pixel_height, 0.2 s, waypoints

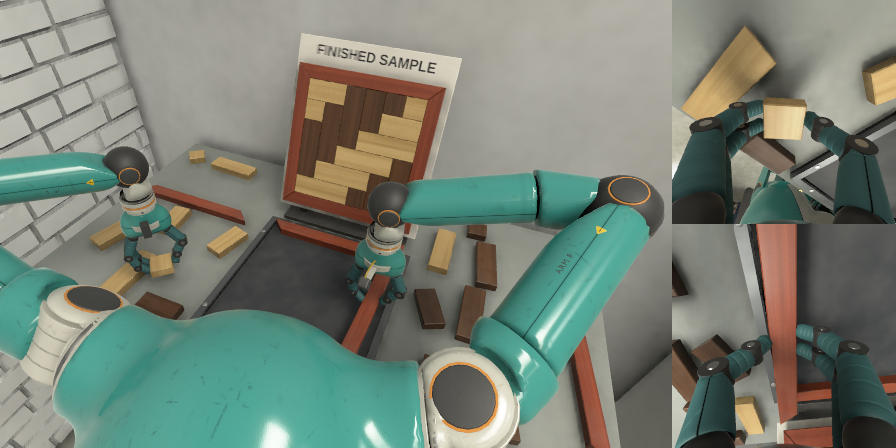R 92 617 486, -2 100 3, -91 -3 41, 24, tips 0 -21 145, 12 20 146, -12 20 146. L -355 632 580, 0 100 -2, 93 1 38, 39, tips 0 29 145, 12 -28 146, -12 -28 146. Base. Camera 680, 2 66 75, 100 -3 0

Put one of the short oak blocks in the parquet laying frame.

R372298063495496498485t500516494i500487496m500487496 L160259048500500500485t500486496i500511497m500511497 B500500500
